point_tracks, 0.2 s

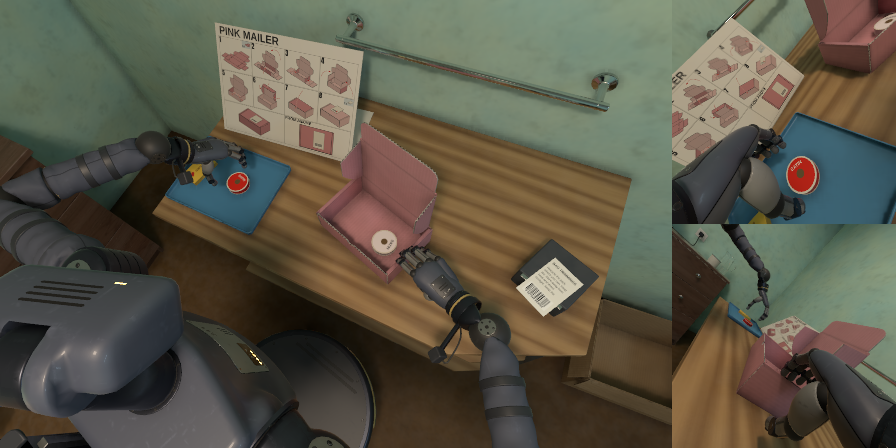R 172 111 902, -20 -10 98, -60 -77 -20, 61, tips 15 9 125, 21 84 125, 4 85 125, -13 85 122, -27 87 109. L -290 -139 1066, 12 42 90, -80 58 -16, 76, tips 15 -2 124, 21 -92 125, 3 -93 125, -13 -92 122, -28 -94 107. Base. Camera 945, -12 -42 -90
0: (433.6, 285.0, 0.785)
1: (420.2, 284.9, 0.910)
2: (400.2, 258.5, 0.894)
3: (0.015, 0.009, 0.125)
4: (0.021, 0.084, 0.125)
5: (0.004, 0.085, 0.125)
6: (-0.013, 0.085, 0.122)
7: (-0.027, 0.087, 0.109)
10: (209.0, 145.0, 0.958)
11: (212.2, 181.6, 1.059)
12: (242.2, 161.7, 1.074)
13: (0.015, -0.002, 0.124)
14: (0.021, -0.092, 0.125)
15: (0.003, -0.093, 0.125)
16: (-0.013, -0.092, 0.122)
17: (-0.028, -0.094, 0.107)
base: (0.000, 0.000, 0.000)

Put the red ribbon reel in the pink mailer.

0: (432.3, 285.5, 0.796)
1: (418.2, 285.0, 0.919)
2: (401.9, 263.6, 0.908)
3: (0.015, 0.009, 0.124)
4: (0.021, 0.083, 0.125)
5: (0.005, 0.067, 0.124)
10: (216.1, 151.8, 0.998)
11: (218.0, 186.5, 1.098)
12: (247.0, 167.4, 1.114)
14: (0.021, -0.093, 0.125)
15: (0.004, -0.093, 0.125)
